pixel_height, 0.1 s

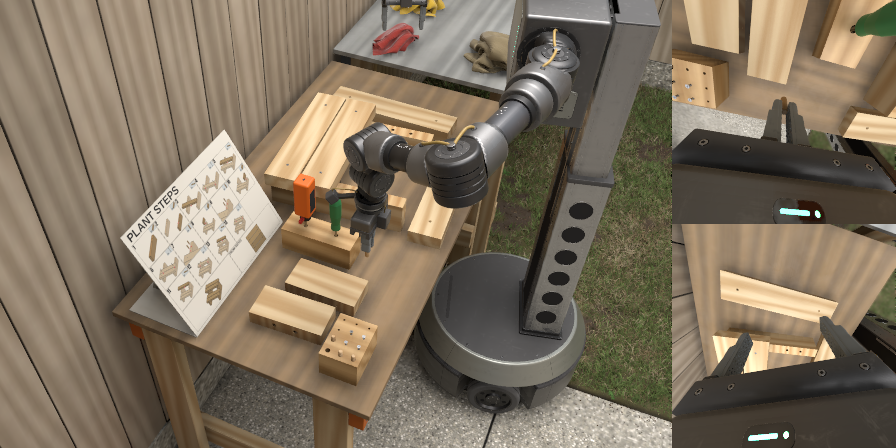R 193 1025 1872, 0 100 1, 100 0 3, 95. L 72 1171 1133, -1 100 0, 40 1 91, 8. Base. Camera 1338, 0 70 72, 100 0 0

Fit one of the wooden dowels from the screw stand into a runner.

R402024314 L378220173501500499492
